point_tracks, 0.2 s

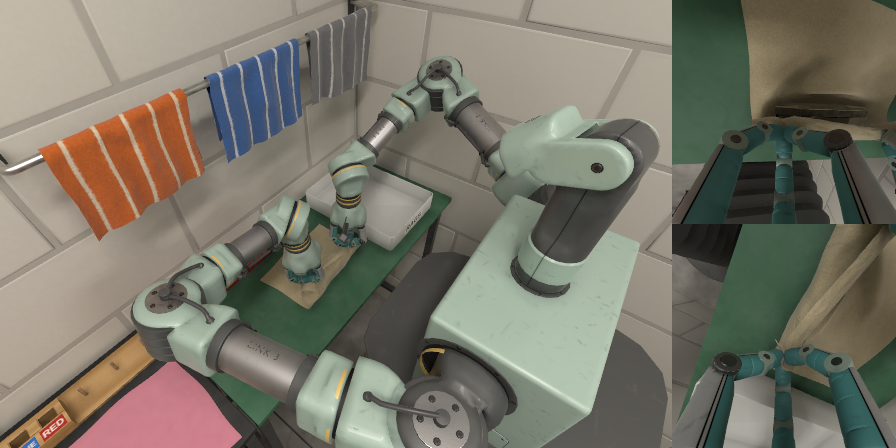R 35 49 968, 3 70 71, -78 -43 45, 1, tips 0 -9 142, 8 4 142, -8 3 142. L -65 132 891, 11 61 79, 4 -79 61, 0, tips 0 8 143, 6 -3 143, -4 -2 143. Base. Camera 1625, -3 -70 -72
0: (347.6, 208.8, 0.882)
1: (351.0, 243.1, 0.963)
2: (344.7, 239.5, 0.973)
3: (0.000, -0.009, 0.142)
4: (0.008, 0.004, 0.142)
5: (-0.008, 0.003, 0.142)
10: (299.5, 249.6, 0.797)
11: (309.1, 272.8, 0.897)
12: (308.5, 279.9, 0.885)
13: (0.000, 0.008, 0.143)
14: (0.006, -0.003, 0.143)
15: (-0.004, -0.002, 0.143)
base: (0.000, 0.000, 0.000)

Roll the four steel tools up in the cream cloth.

0: (341.6, 207.3, 0.894)
1: (348.6, 243.0, 0.970)
2: (336.2, 236.0, 0.990)
3: (0.000, 0.012, 0.128)
4: (-0.020, -0.011, 0.117)
5: (0.019, -0.011, 0.118)
10: (294.4, 248.7, 0.810)
11: (305.0, 265.9, 0.920)
12: (303.1, 284.5, 0.888)
13: (0.000, -0.016, 0.126)
14: (-0.024, 0.014, 0.114)
15: (0.025, 0.015, 0.114)
